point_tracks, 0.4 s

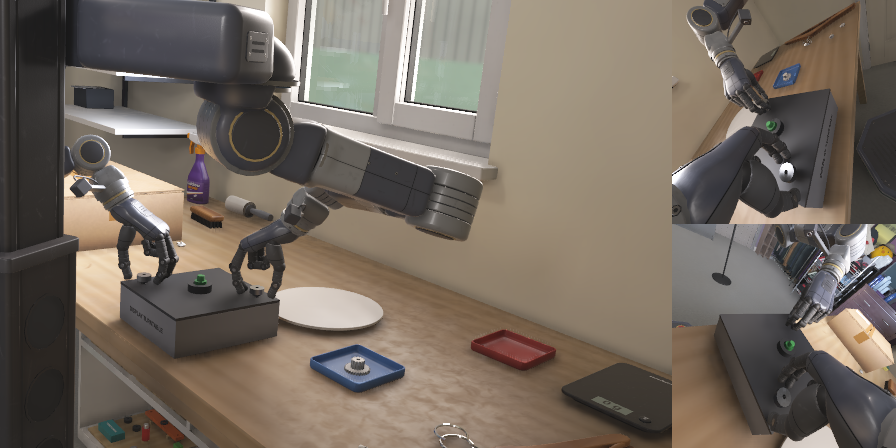R -144 117 1327, -10 97 23, -95 -16 26, 42, tips 14 19 125, 24 75 125, 7 76 126, -9 40 66, -21 39 60. L -355 93 1342, -10 97 23, -99 -11 6, 42, tips 15 -18 124, 24 -75 125, 6 -76 125, -10 -40 66, -21 -40 59. Base. Camera 523, 9 -97 -23
0: (261.1, 223.7, 1.300)
1: (271.8, 290.4, 1.319)
2: (240.6, 284.1, 1.336)
3: (0.014, 0.019, 0.125)
4: (0.024, 0.075, 0.125)
5: (0.007, 0.076, 0.126)
6: (-0.009, 0.040, 0.066)
7: (-0.021, 0.039, 0.060)
10: (145.2, 209.9, 1.315)
11: (126.4, 271.2, 1.344)
12: (159.5, 275.1, 1.341)
13: (0.015, -0.018, 0.124)
14: (0.024, -0.075, 0.125)
15: (0.006, -0.076, 0.125)
16: (-0.010, -0.040, 0.066)
17: (-0.021, -0.040, 0.059)
base: (0.000, 0.000, 0.000)

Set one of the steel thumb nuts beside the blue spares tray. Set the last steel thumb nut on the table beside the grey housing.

0: (261.1, 222.7, 1.301)
1: (270.7, 289.1, 1.321)
2: (242.2, 283.5, 1.336)
3: (0.015, 0.022, 0.125)
4: (0.024, 0.073, 0.125)
5: (0.007, 0.073, 0.126)
7: (-0.021, 0.039, 0.059)
10: (145.1, 209.8, 1.315)
11: (127.6, 271.2, 1.344)
12: (158.0, 274.8, 1.341)
13: (0.015, -0.021, 0.124)
14: (0.024, -0.073, 0.125)
15: (0.006, -0.073, 0.125)
